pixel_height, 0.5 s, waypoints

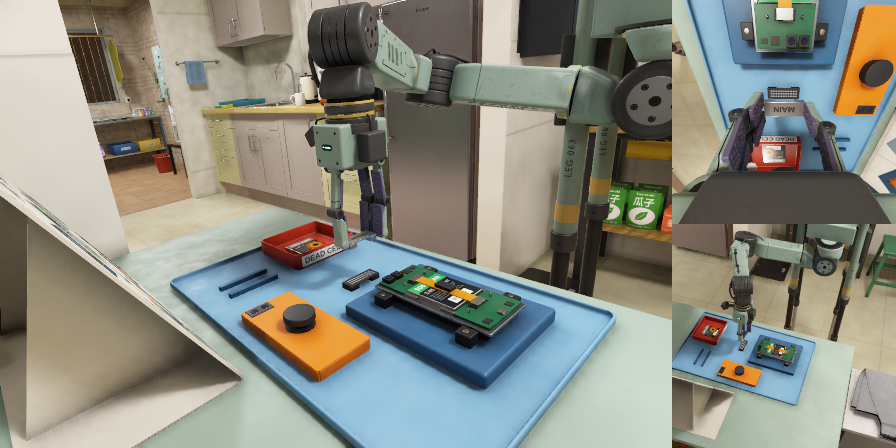R 12 200 534, -1 100 0, -75 0 -66, 50. Base. Camera 290, -3 34 94, 100 9 0

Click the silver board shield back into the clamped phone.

R409247085500501499491 B500500500
